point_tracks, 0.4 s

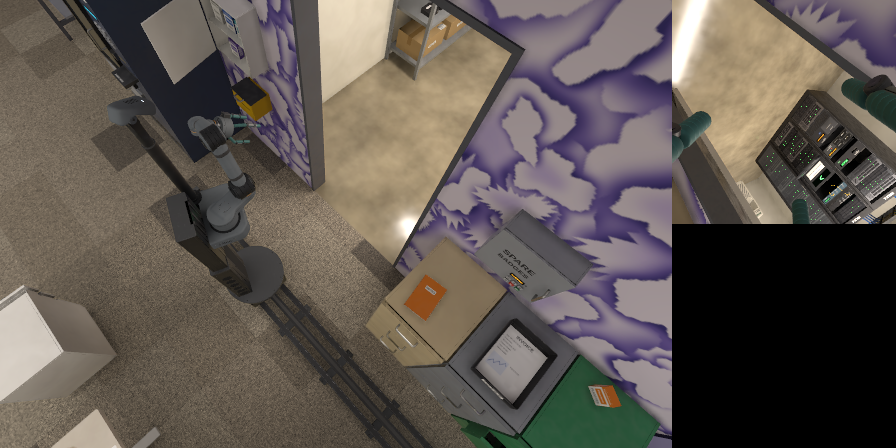R -441 -501 1847, 66 -16 73, -46 -86 23, 128. Base. Camera 1760, 1 -38 -92
0: (230.6, 126.6, 1.759)
1: (256.5, 138.8, 1.830)
2: (245.1, 116.3, 1.863)
base: (0.000, 0.000, 0.000)

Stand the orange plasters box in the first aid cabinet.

0: (230.6, 126.6, 1.759)
1: (256.6, 138.8, 1.829)
2: (245.1, 116.3, 1.863)
base: (0.049, -0.121, -0.057)
